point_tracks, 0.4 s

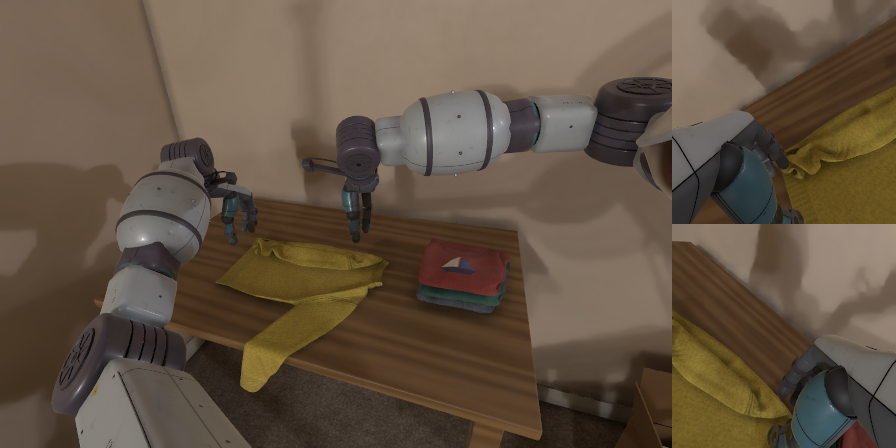R 52 13 837, 4 92 39, 21 -39 89, 36, tips 21 30 153, 30 87 155, 6 86 154. L -253 21 927, 4 91 40, -29 40 -87, 56, tips 22 -20 153, 30 -96 155, 6 -97 155. Base. Camera 551, -5 -88 -48
0: (356.0, 180.3, 0.790)
1: (354.8, 233.4, 0.812)
2: (358.5, 223.9, 0.862)
3: (0.021, 0.030, 0.153)
4: (0.030, 0.087, 0.155)
5: (0.006, 0.086, 0.154)
10: (233.0, 187.7, 0.879)
11: (232.4, 236.9, 0.894)
12: (247.4, 225.0, 0.960)
13: (0.022, -0.020, 0.153)
14: (0.030, -0.096, 0.155)
15: (0.006, -0.097, 0.155)
base: (0.000, 0.000, 0.000)

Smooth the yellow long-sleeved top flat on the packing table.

0: (342.5, 194.7, 0.824)
1: (338.6, 245.4, 0.843)
2: (346.5, 236.6, 0.892)
3: (0.021, 0.029, 0.154)
5: (0.006, 0.087, 0.155)
10: (243.2, 192.8, 0.919)
11: (242.0, 239.9, 0.932)
12: (255.5, 228.8, 0.999)
13: (0.021, -0.020, 0.153)
